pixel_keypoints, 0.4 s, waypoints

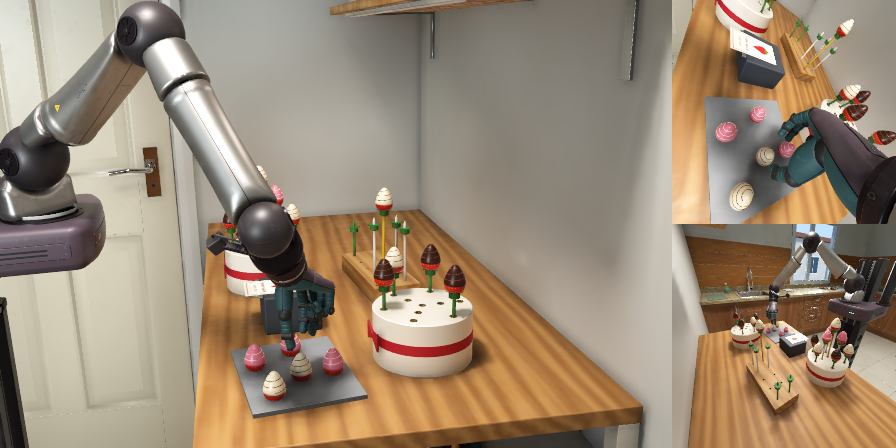R -58 176 1118, 3 96 27, 41 -26 88, 45, tips 15 17 124, 24 77 125, 7 77 125, -10 40 66, -21 39 60. Base. Camera 550, -3 -96 -26

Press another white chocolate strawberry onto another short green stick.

R460567503454685504471662500t500500500i500500500m500500500r500500499l500500500 B500500500
